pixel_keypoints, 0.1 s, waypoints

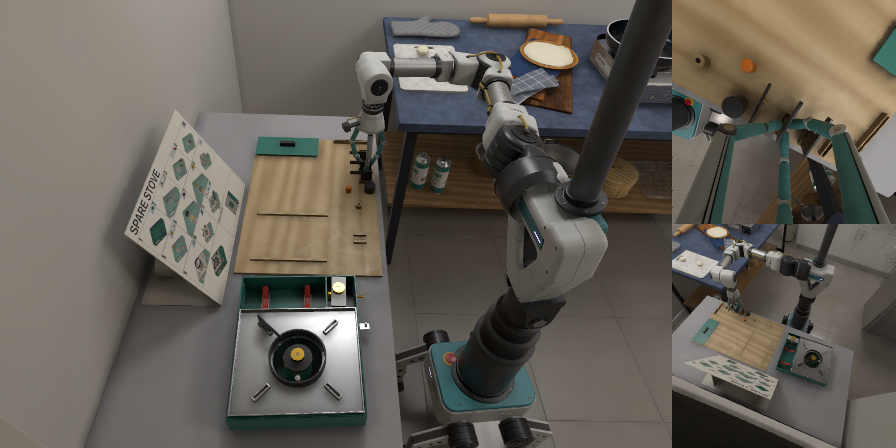R 92 -180 1404, -4 66 75, 1 -75 67, 8, tips 0 -9 200, 9 6 199, -9 6 199. Base. Camera 963, 4 -66 -75

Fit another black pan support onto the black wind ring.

R532364500529414502528408498t500501500i496497500m504497500 B500500500
